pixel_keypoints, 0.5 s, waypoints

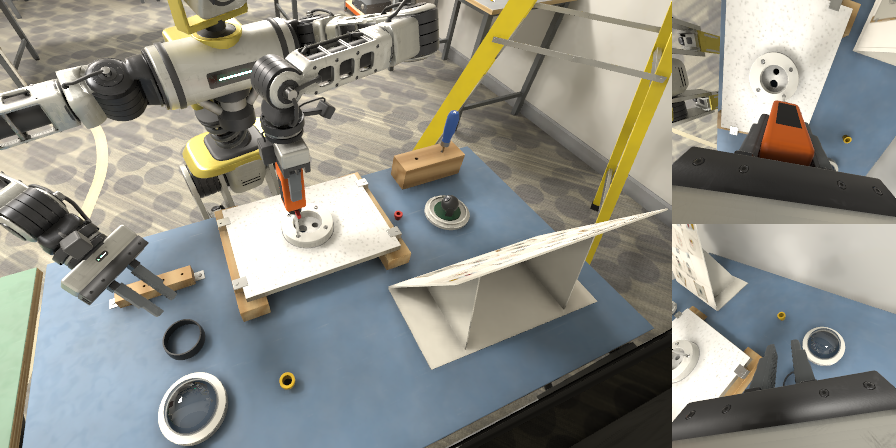R -277 122 553, 70 65 31, -39 70 -59, 21. L -85 -73 668, 0 64 77, 40 71 -58, 42. Base. Camera 705, 1 -64 -77

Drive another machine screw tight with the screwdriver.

R257544500 L452347480463443486454416479 B500500500
